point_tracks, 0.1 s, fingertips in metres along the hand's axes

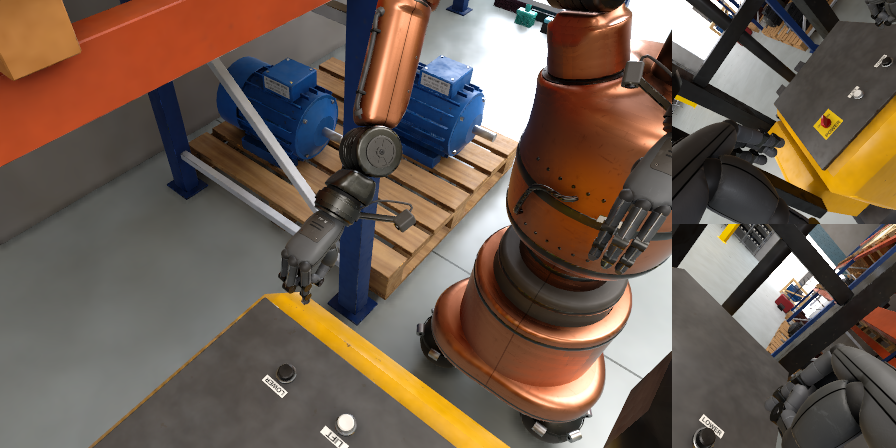R -41 99 696, -16 86 48, -63 28 -73, 0, tips 18 37 67, 14 40 105, 5 37 62, -8 34 55. L 314 5 568, -1 67 74, 65 -56 52, 81, tips 13 10 103, 18 -89 104, 3 -89 105, -11 -90 102. Camera 1557, 1 -67 -74
0: (317.7, 219.4, 0.639)
1: (309.7, 292.6, 0.704)
2: (300.0, 298.3, 0.689)
3 thumb: (0.018, 0.037, 0.067)
4 index: (0.014, 0.040, 0.105)
5 middle: (0.005, 0.037, 0.062)
6 ring: (-0.008, 0.034, 0.055)
10: (670.0, 143.1, 0.479)
11: (632.0, 203.6, 0.594)
12: (599.1, 254.3, 0.542)
13 thumb: (0.013, 0.010, 0.103)
14 index: (0.018, -0.089, 0.104)
15 middle: (0.003, -0.089, 0.105)
16 ring: (-0.011, -0.090, 0.102)

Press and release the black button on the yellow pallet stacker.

done
